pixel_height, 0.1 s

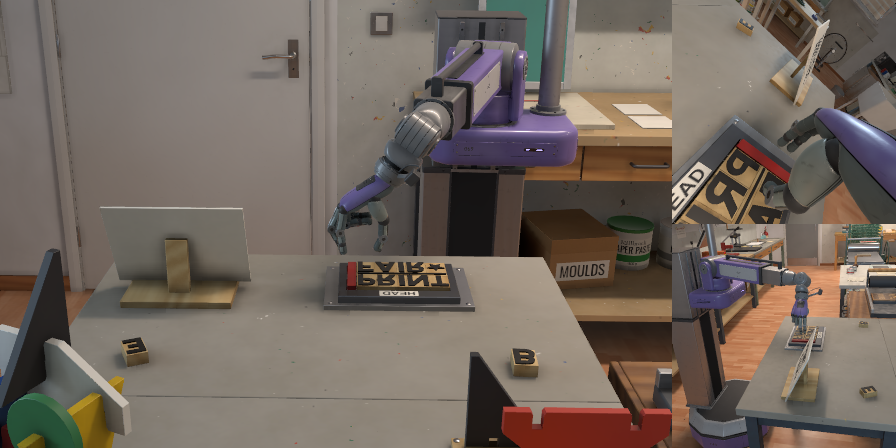R 47 585 1489, 6 100 0, -100 6 2, 49, tips 15 17 122, 24 80 123, 6 83 123, -8 31 78, -18 32 70. Base. Camera 673, 0 34 94, 100 0 0

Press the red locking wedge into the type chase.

R360235106500500508496t500501500i500498500m500496500r500500500l500501501 B500500500
